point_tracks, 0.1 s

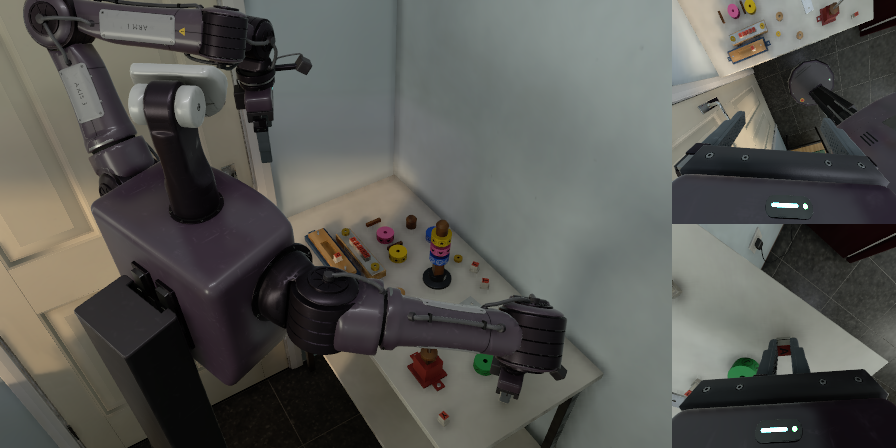R 385 381 1296, 6 73 69, -38 65 -66, 17. L -136 -168 1121, 5 73 69, 9 68 -73, 110. Base. Camera 1227, -5 -72 -69
0: (513.6, 362.0, 1.213)
1: (506.6, 384.8, 1.308)
2: (503.6, 398.7, 1.284)
10: (256.7, 82.2, 1.038)
11: (265.4, 157.0, 1.073)
12: (265.3, 118.8, 1.168)
base: (0.000, 0.000, 0.000)

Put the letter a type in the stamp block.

0: (512.9, 349.5, 1.199)
1: (504.9, 376.5, 1.288)
2: (503.8, 384.2, 1.274)
10: (256.4, 82.2, 1.038)
11: (265.2, 157.0, 1.073)
12: (265.1, 118.9, 1.167)
